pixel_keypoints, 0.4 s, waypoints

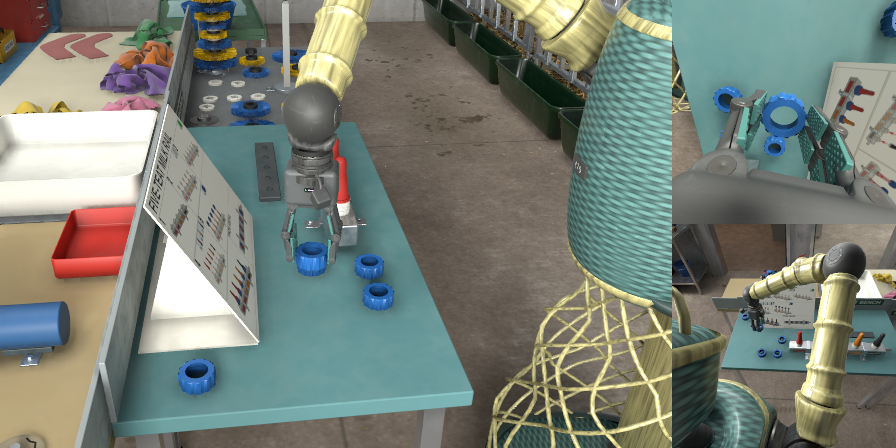R -39 37 1099, -2 87 49, -100 -5 6, 54. Base. Camera 717, 2 -87 -50

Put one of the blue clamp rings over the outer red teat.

R492324576510418581473423564 B500500500
